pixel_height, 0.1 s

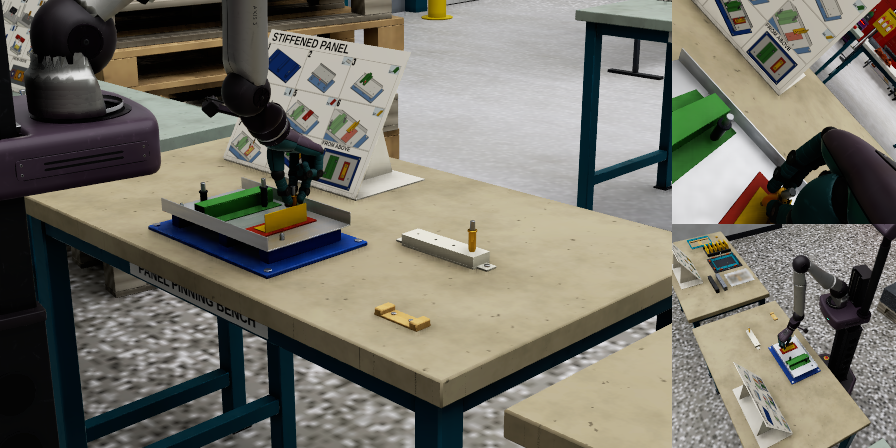R -85 570 1809, 5 100 1, 57 -3 82, 6, tips 15 33 124, 24 52 125, 6 55 126, -10 40 64, -21 40 58. Camera 653, -1 32 95, 100 2 0

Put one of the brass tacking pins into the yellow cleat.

R292196082500500500494t500506499i499498499m500496498r500500500l500500500
